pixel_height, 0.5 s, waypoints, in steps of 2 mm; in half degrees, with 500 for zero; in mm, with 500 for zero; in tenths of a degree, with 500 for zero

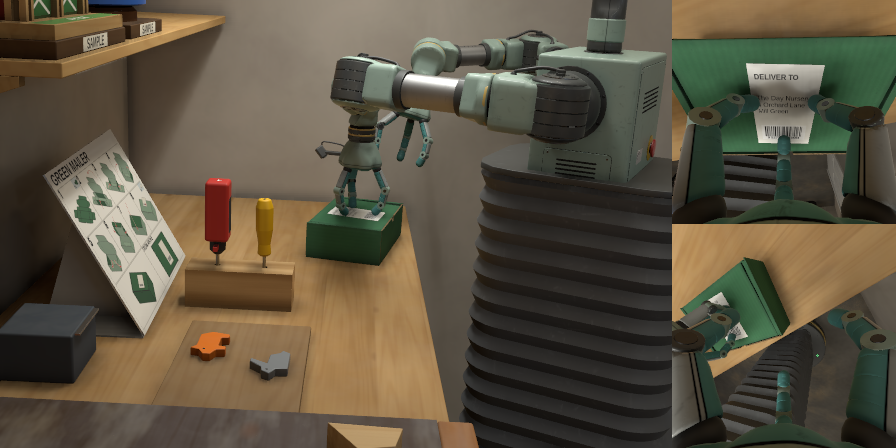R 167 397 2041, -25 95 -18, 91 29 30, 108, tips 0 -62 147, 53 31 147, -54 31 147. L 70 487 1879, 0 100 0, -25 0 97, 63, tips 0 39 146, 34 -20 146, -34 -20 147. Base. Camera 1438, 1 27 96, 100 -5 0

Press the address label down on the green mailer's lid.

R397154520500500500501t500500500i500500500m500500500 L350197484500500499501t500501501i500501501m500500500 B500500500
